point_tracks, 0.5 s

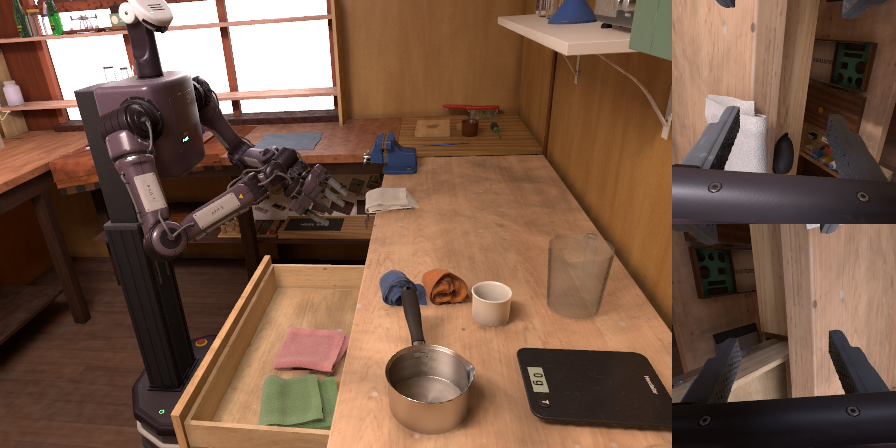R -10 -34 1480, 81 52 27, 58 -70 -42, 70. L 2 -69 1564, 78 63 2, -58 70 42, 70. Base. Camera 1514, -7 -91 -42
0: (298.1, 189.9, 1.448)
1: (322.9, 222.2, 1.499)
2: (340.6, 200.7, 1.461)
10: (306.0, 177.0, 1.562)
11: (327.6, 211.2, 1.583)
12: (344.0, 190.7, 1.546)
base: (0.000, 0.000, 0.000)

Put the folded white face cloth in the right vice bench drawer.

0: (298.1, 190.0, 1.447)
1: (322.9, 222.2, 1.499)
2: (340.6, 200.7, 1.461)
10: (305.9, 177.1, 1.562)
11: (327.5, 211.3, 1.583)
12: (344.0, 190.8, 1.545)
base: (-0.004, 0.101, 0.000)
